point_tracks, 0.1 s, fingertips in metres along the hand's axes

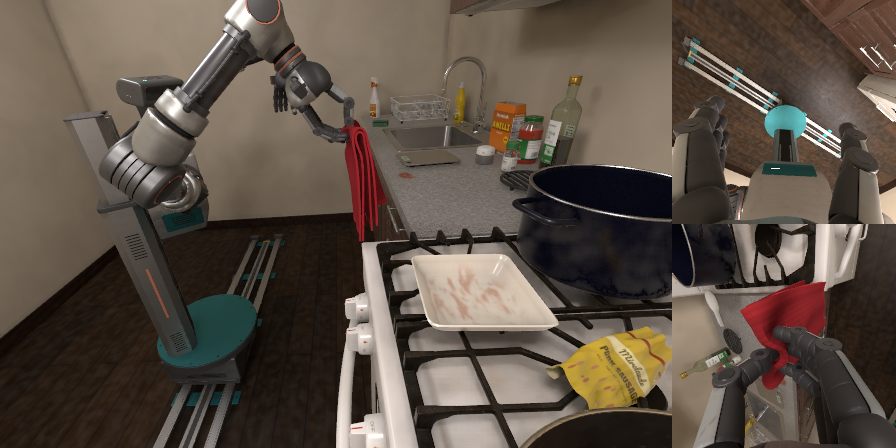R 14 -188 623, 62 70 37, -79 54 29, 5, tips 0 -13 145, 23 -2 144, 0 9 147, -23 -3 143. L -206 -485 1280, 7 88 47, 51 37 -77, 126, tips 0 76 145, 23 -74 147, 0 -74 147, -23 -74 147. Base. Camera 1282, -7 -88 -47
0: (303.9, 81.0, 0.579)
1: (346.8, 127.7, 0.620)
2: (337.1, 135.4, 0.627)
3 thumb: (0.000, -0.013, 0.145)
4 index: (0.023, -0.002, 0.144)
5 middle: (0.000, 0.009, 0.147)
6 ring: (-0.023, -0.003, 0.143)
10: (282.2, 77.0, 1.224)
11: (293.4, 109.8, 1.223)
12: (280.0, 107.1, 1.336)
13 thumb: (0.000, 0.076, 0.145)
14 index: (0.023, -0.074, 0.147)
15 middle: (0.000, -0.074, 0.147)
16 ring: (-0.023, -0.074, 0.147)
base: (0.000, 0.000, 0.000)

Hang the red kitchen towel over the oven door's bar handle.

0: (280.2, 94.2, 0.551)
1: (325.8, 143.1, 0.592)
2: (318.0, 149.4, 0.598)
3 thumb: (0.000, 0.013, 0.130)
4 index: (0.023, -0.009, 0.140)
5 middle: (0.000, -0.009, 0.140)
6 ring: (-0.023, -0.009, 0.140)
10: (282.2, 77.0, 1.224)
11: (293.5, 109.8, 1.223)
12: (280.0, 107.1, 1.336)
